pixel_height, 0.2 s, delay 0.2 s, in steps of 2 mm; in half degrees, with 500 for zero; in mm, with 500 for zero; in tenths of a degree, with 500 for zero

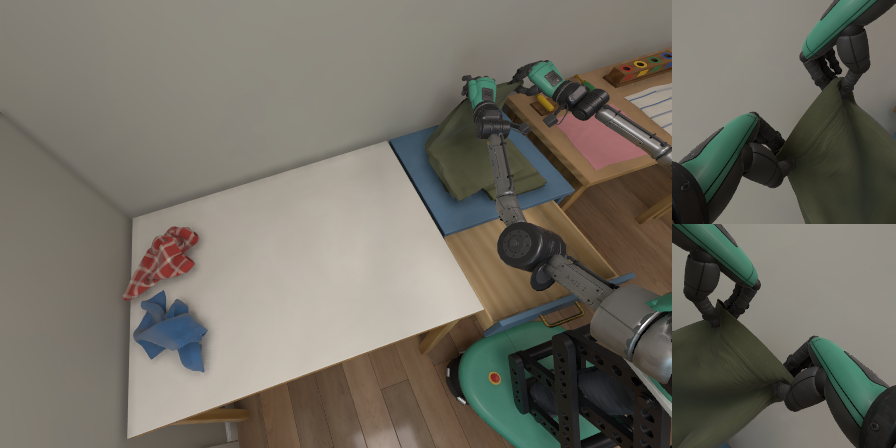R 487 665 872, -33 64 69, -47 -75 47, 0, tips 18 33 123, 21 50 125, 4 45 125, -13 47 121, -28 49 109. L 355 664 832, -13 67 73, -23 70 -68, 1, tips 18 -33 123, 21 -50 125, 5 -46 126, -12 -47 122, -28 -84 110. Base. Camera 1714, -8 86 51, 100 9 0

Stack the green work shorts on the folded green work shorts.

R518093516500501501500t503535482i497475487m501490494r500500500l500500500 L476105516500501501499t502466484i497525487m501511493r500499500 B500500500
